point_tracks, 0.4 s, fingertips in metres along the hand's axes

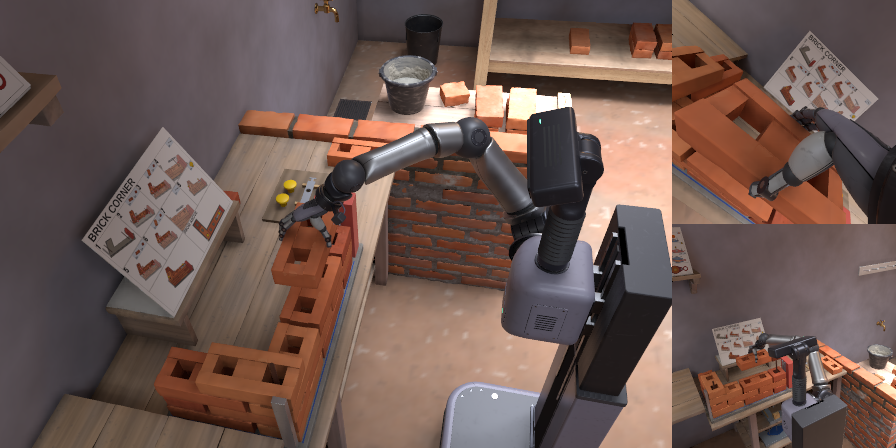R -66 40 1336, 2 82 57, -97 -12 21, 81, tips 12 -11 102, 17 99 98, 3 98 99, -10 99 96. Base. Camera 1344, -7 -69 -72
0: (303.2, 196.1, 1.268)
1: (327.4, 243.3, 1.326)
2: (285.2, 237.9, 1.347)
3 thumb: (0.012, -0.011, 0.102)
4 index: (0.017, 0.099, 0.098)
5 middle: (0.003, 0.098, 0.099)
6 ring: (-0.010, 0.099, 0.096)
base: (0.000, 0.000, 0.000)

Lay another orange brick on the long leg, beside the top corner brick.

0: (286.9, 232.0, 1.198)
1: (312.6, 280.5, 1.255)
2: (268.4, 273.8, 1.276)
3 thumb: (0.013, 0.016, 0.105)
4 index: (0.017, 0.084, 0.103)
5 middle: (0.004, 0.089, 0.100)
6 ring: (-0.010, 0.097, 0.097)
